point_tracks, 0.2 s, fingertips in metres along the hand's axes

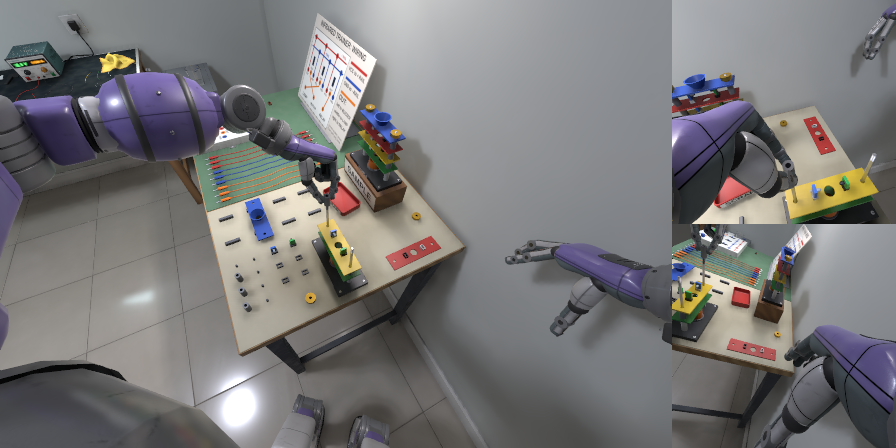R 322 108 418, -17 59 79, -16 -80 57, 96, tips 15 -12 123, 21 106 124, 4 106 125, -13 107 122. L -20 -60 546, 20 83 53, -87 39 -28, 2, tips 15 -35 124, 16 -57 125, 7 -45 63, -10 -43 56. Base. Camera 605, 0 -58 -82
0: (608.0, 252.5, 0.324)
1: (557.3, 326.9, 0.385)
2: (513.8, 258.3, 0.452)
3 thumb: (0.015, -0.012, 0.123)
4 index: (0.021, 0.106, 0.124)
5 middle: (0.004, 0.106, 0.125)
6 ring: (-0.013, 0.107, 0.122)
10: (311.2, 137.6, 0.483)
11: (320.8, 196.3, 0.543)
12: (329.8, 192.6, 0.549)
13 thumb: (0.015, -0.035, 0.124)
14 index: (0.016, -0.057, 0.125)
15 middle: (0.007, -0.045, 0.063)
16 ring: (-0.010, -0.043, 0.056)
base: (0.000, 0.000, 0.000)

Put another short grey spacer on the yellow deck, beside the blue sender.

0: (607.9, 252.3, 0.324)
1: (557.3, 326.8, 0.385)
2: (513.8, 258.2, 0.452)
10: (311.1, 139.5, 0.486)
11: (321.3, 197.4, 0.546)
12: (329.6, 194.0, 0.552)
13 thumb: (0.017, -0.047, 0.120)
14 index: (0.018, -0.045, 0.121)
